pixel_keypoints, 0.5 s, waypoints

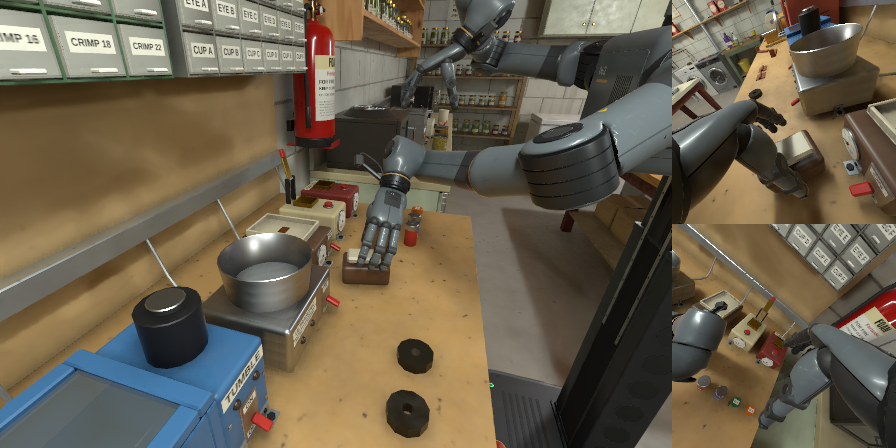R 229 -294 810, -1 90 43, -95 -14 27, 96, tips 17 -13 122, 29 106 124, 6 107 125, -18 107 121. L 64 53 703, -31 87 39, 5 -39 92, 92, tips 17 8 124, 29 -101 125, 6 -101 125, -17 -101 121. Camera 420, 1 -90 -43

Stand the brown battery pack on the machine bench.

R598237500 L549482522528536523529577518t500500500i500500500m500500500r500501500
